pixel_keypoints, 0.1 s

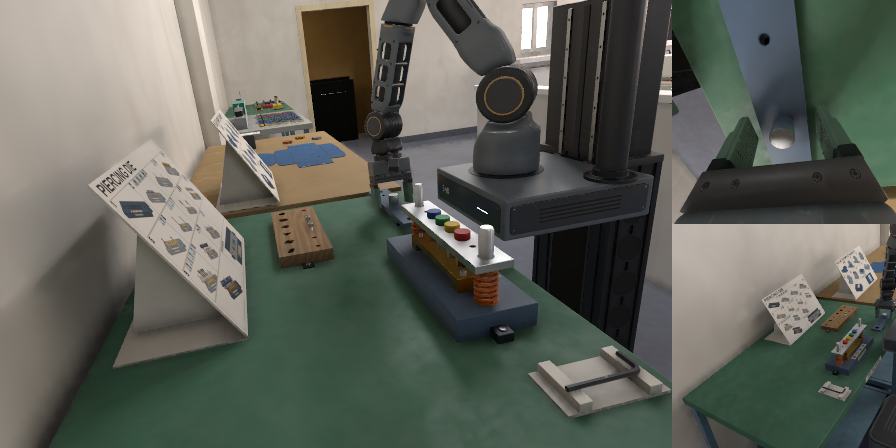R 145 -61 1100, 15 97 18, -97 18 -15, 72. Base. Camera 371, -11 -93 -34

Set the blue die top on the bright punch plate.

R550398503572462503539471503 B500500500
